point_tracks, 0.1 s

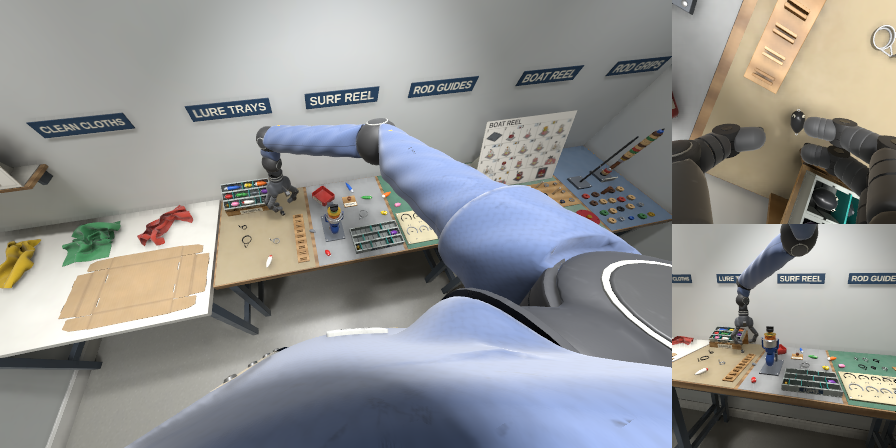R -254 -96 1106, 0 56 83, -80 50 -34, 37, tips 0 -30 159, 15 29 161, -15 29 160. Head -15 56. Camera 937, 0 -55 -83
0: (278.4, 186.7, 1.007)
1: (288.6, 201.0, 1.116)
2: (278.5, 206.3, 1.097)
3: (0.000, -0.030, 0.159)
4: (0.015, 0.029, 0.161)
5: (-0.015, 0.029, 0.160)
head: (-0.263, 0.979)

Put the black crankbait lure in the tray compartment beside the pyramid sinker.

0: (274.6, 189.9, 1.011)
1: (285.2, 203.8, 1.120)
2: (274.9, 209.0, 1.102)
3: (0.000, -0.031, 0.159)
head: (-0.261, 0.979)
